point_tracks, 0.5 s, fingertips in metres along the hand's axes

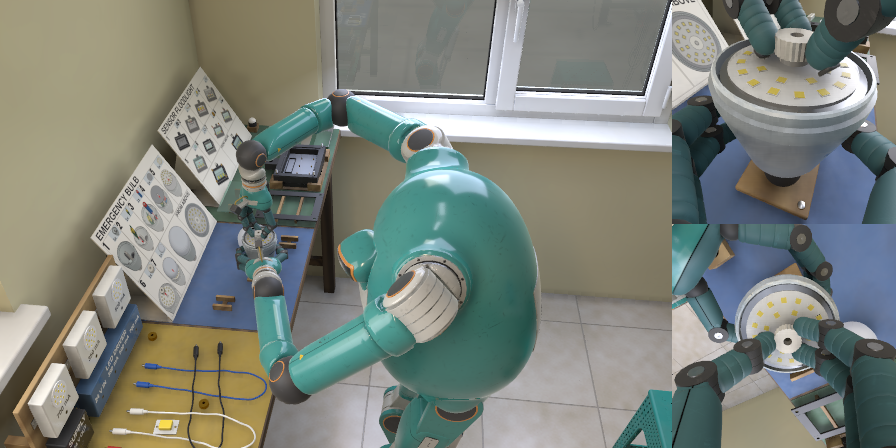R -197 20 1751, 1 78 63, -83 -35 45, 11, tips 0 -14 145, 12 15 146, -12 14 146. L -202 71 1791, -19 -37 91, 98 -15 14, 70, tips 0 47 145, 12 -41 147, -12 -38 146. Base. Camera 1244, -2 -79 -62
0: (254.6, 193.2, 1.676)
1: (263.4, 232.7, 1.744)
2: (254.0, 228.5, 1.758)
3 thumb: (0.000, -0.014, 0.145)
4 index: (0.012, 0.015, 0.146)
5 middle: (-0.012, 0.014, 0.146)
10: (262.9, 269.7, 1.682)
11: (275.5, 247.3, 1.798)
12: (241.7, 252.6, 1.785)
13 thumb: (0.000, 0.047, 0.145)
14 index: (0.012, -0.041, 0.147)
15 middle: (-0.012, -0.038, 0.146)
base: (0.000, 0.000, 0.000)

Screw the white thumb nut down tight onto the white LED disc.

0: (253.0, 193.1, 1.674)
1: (256.4, 233.1, 1.742)
2: (258.1, 228.2, 1.757)
3 thumb: (0.000, -0.001, 0.139)
4 index: (0.012, 0.004, 0.142)
5 middle: (-0.012, 0.004, 0.142)
10: (263.0, 269.7, 1.682)
11: (272.8, 247.8, 1.796)
12: (244.6, 252.2, 1.786)
13 thumb: (0.000, 0.030, 0.144)
14 index: (0.012, -0.024, 0.145)
15 middle: (-0.012, -0.027, 0.145)
